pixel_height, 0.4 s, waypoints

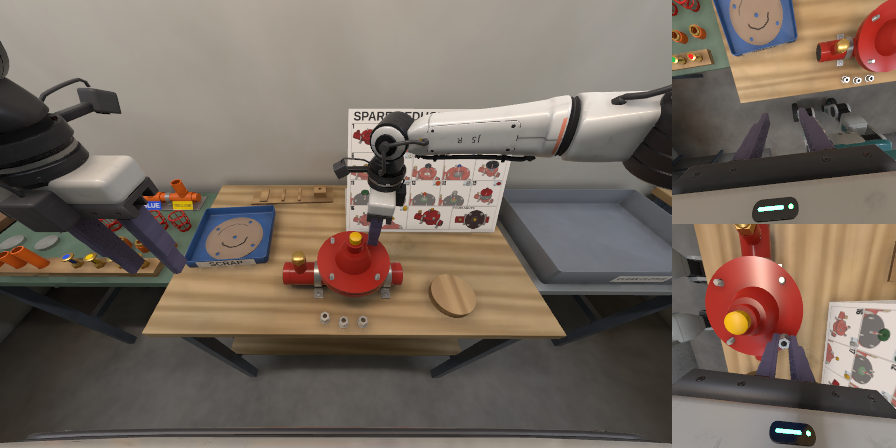R 92 433 349, 0 100 0, 18 0 98, 18. L -269 286 180, 0 100 0, 100 0 0, 55. Base. Head 0 48. Camera 563, 0 74 67, 100 0 0

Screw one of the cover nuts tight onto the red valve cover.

R372236128500500500515 L154262277500500500500 E499500
